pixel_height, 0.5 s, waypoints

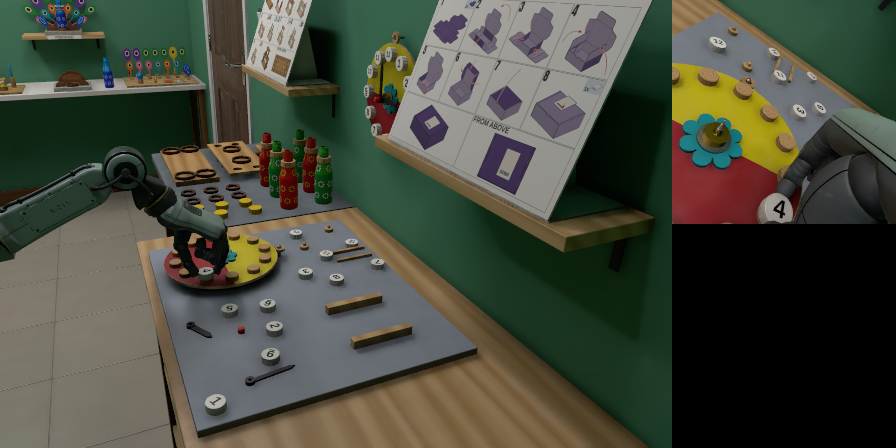R -259 543 960, -1 100 0, 97 1 24, 13, tips 20 34 148, 21 79 150, 8 54 76, -14 52 67. Base. Camera 610, 1 42 91, 100 -2 0

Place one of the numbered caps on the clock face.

R205271059500500500487t501501499i500499499m500500500r500500500
